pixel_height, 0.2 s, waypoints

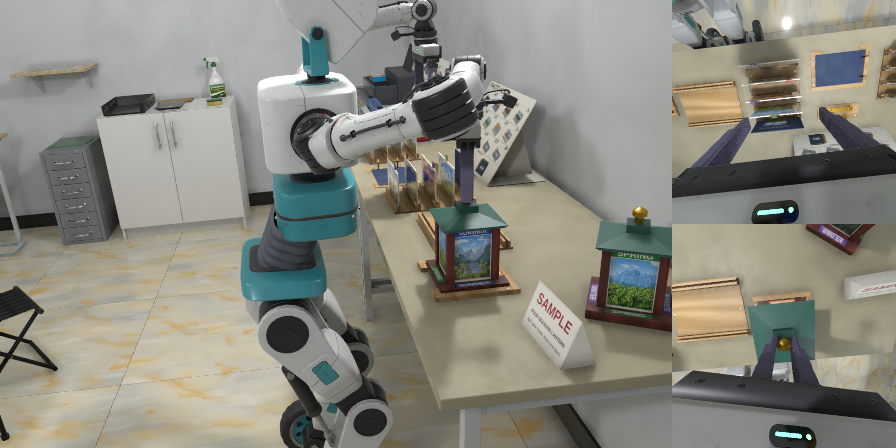R 248 437 1199, 0 100 0, -16 0 -99, 25. L 243 342 1770, 0 100 0, -13 0 99, 128. Base. Camera 634, -3 37 93, 100 7 0

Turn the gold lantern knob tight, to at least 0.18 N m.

R466193198500555500475 L425100292 B500500500
